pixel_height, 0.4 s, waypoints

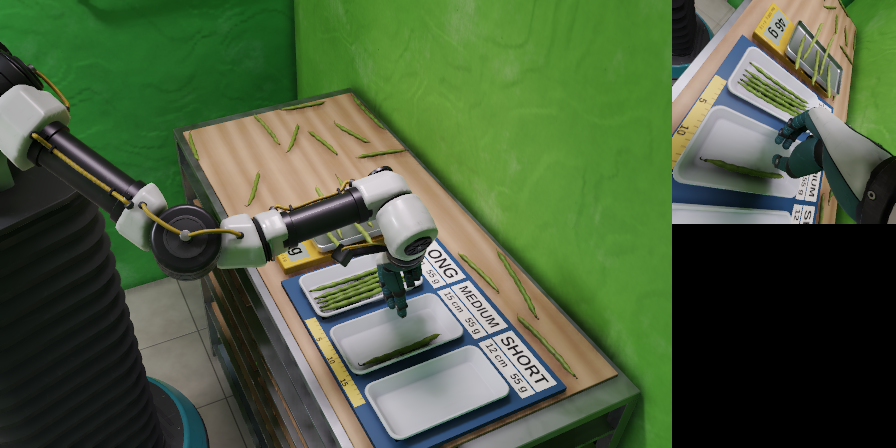R 108 890 835, 20 95 -24, -20 27 94, 15, tips 15 31 125, 24 61 125, 7 61 126, -10 41 66, -22 39 59. Base. Camera 966, 0 65 76, 100 0 0

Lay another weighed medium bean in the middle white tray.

R391260091509558499501t500500500i500500500m500500500r500499500l500500500 B500500500
